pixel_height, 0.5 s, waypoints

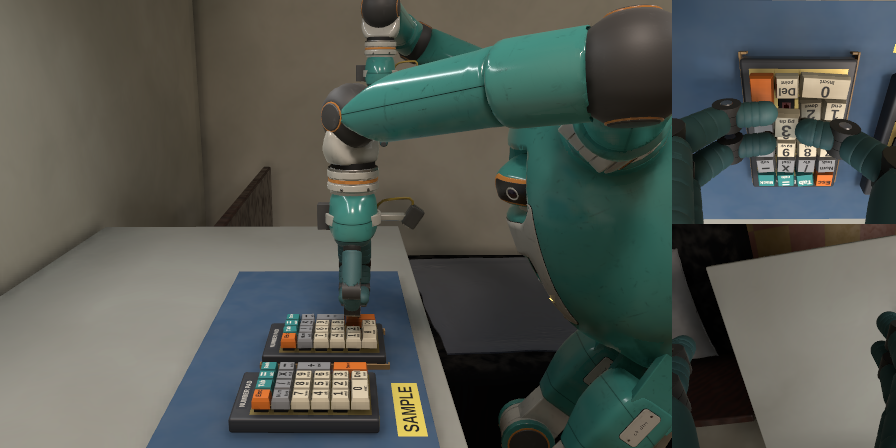R 85 129 1202, 0 100 0, -12 0 -99, 126, tips 0 -75 146, 12 74 147, -12 74 147. L 19 287 699, 0 100 -1, -7 -1 -100, 11, tips 0 16 130, 12 -12 131, -12 -12 131. Camera 349, 0 25 97, 100 1 0

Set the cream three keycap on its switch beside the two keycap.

R378133221 L353311058500496500489t500496499i500503499m500503498
